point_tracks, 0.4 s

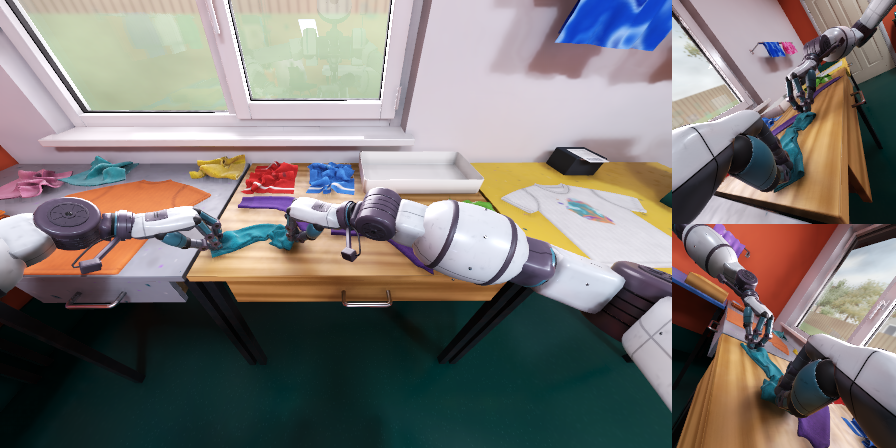R -110 30 599, -44 50 75, -77 -63 -4, 0, tips 21 49 153, 30 61 155, 5 62 154. L -329 54 600, 34 52 78, -76 64 -9, 0, tips 20 -52 153, 29 -64 155, 6 -65 153. Base. Head 0 42. Camera 1223, 0 -74 -67
0: (309.9, 210.0, 0.509)
1: (296.8, 236.6, 0.599)
2: (290.9, 231.9, 0.599)
3: (0.021, 0.049, 0.153)
4: (0.030, 0.061, 0.155)
5: (0.005, 0.062, 0.154)
10: (171.1, 219.2, 0.506)
11: (209.2, 245.5, 0.599)
12: (215.3, 240.6, 0.601)
13: (0.020, -0.052, 0.153)
14: (0.029, -0.064, 0.155)
15: (0.006, -0.065, 0.153)
base: (0.000, 0.000, 0.000)
head: (0.001, 0.732)

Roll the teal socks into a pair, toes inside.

0: (310.1, 209.2, 0.509)
1: (297.6, 236.7, 0.599)
2: (291.6, 232.0, 0.598)
3: (0.023, 0.062, 0.149)
4: (0.029, 0.053, 0.151)
5: (0.006, 0.059, 0.153)
10: (171.7, 219.7, 0.507)
11: (209.6, 245.8, 0.600)
12: (215.6, 241.0, 0.602)
13: (0.022, -0.061, 0.150)
14: (0.029, -0.053, 0.151)
15: (0.006, -0.063, 0.153)
